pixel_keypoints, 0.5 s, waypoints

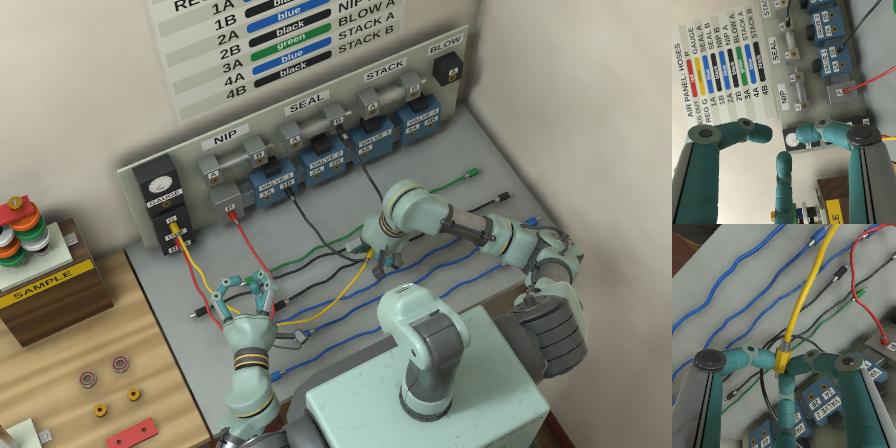R 66 52 1843, -27 35 90, -71 -70 6, 10, tips 0 -18 133, 8 8 131, -7 7 130. L -157 96 1677, -7 -86 51, 31 46 83, 29, tips 0 23 132, 19 -11 132, -19 -11 132. Base. Camera 1761, -1 -51 -86

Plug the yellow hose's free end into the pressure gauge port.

R481485493444524480438515474t500509495i494493494m506493495 L415670500417586498409570501t500500501i500500500m500500500 B500500500
